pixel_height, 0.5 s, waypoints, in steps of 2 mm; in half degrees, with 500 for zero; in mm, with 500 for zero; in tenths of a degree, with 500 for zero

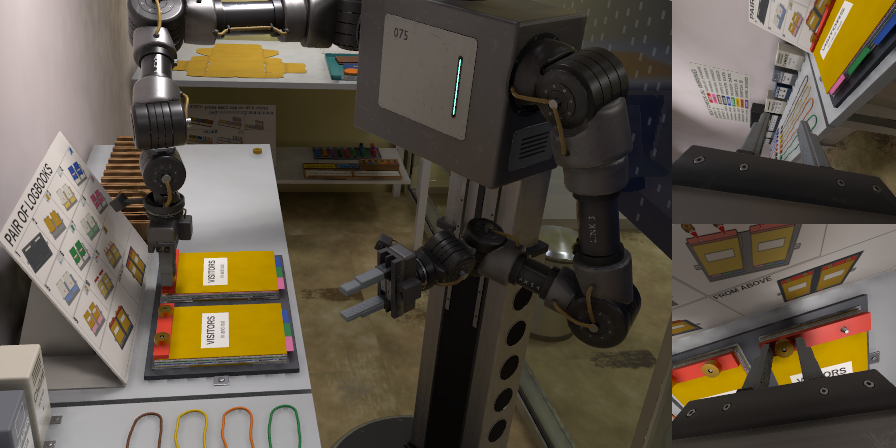R -271 714 1168, 0 100 0, -5 0 100, 33. L 52 648 995, -82 10 -57, 8 100 5, 40. Base. Camera 1616, 2 46 89, 100 -5 0

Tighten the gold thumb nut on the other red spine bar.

R168272451500374500500 L348300484500500500500 B500500500
